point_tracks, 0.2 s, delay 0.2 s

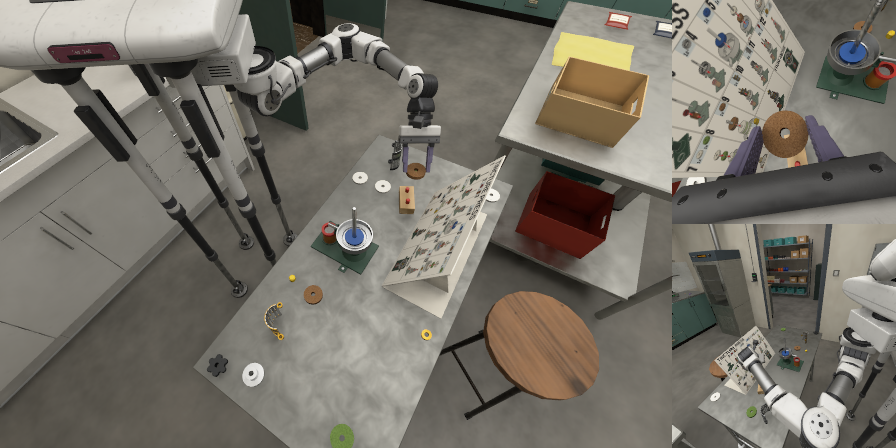R 240 -167 943, 1 95 32, -100 -1 6, 55. Base. Camera 928, -5 -54 -84
0: (418.6, 125.0, 0.904)
1: (428.4, 167.1, 0.941)
2: (402.7, 167.1, 0.945)
base: (0.000, 0.000, 0.000)

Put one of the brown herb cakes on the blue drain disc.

0: (395.8, 129.6, 0.840)
1: (405.4, 174.7, 0.877)
2: (380.7, 174.4, 0.881)
